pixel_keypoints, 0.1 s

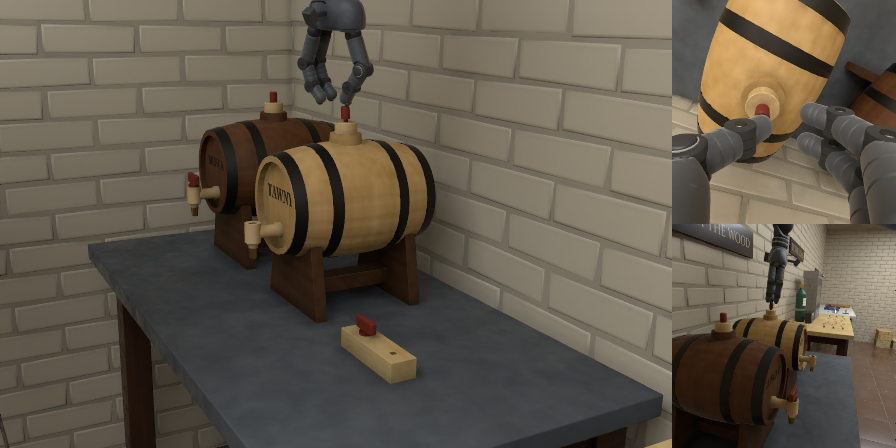R 1 -233 1405, 0 92 39, -78 -25 58, 23, tips 0 -22 175, 15 24 178, -15 24 178. Camera 521, 1 -97 -26

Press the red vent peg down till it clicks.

R500210502510315501489309503t500496502i500500500m500500500
